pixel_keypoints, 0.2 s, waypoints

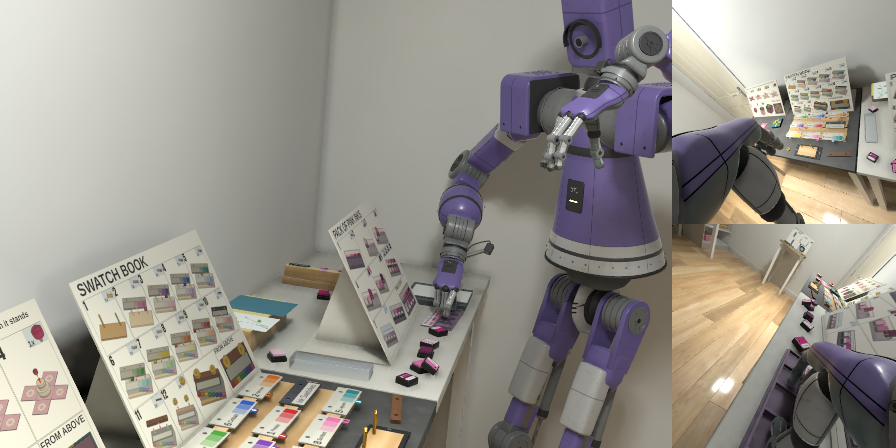R 274 225 2064, -8 98 20, -31 17 -94, 28, tips 17 17 107, 16 75 108, 6 44 64, -10 43 57. L 403 -105 1440, -8 98 20, 87 -3 49, 96, tips 15 12 123, 21 -106 124, 4 -106 125, -13 -107 122. Base. Camera 625, 8 -98 -21

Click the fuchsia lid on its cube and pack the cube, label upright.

R616565500613631502609641498t499500499i499502500m500500506r500497507 L745300500
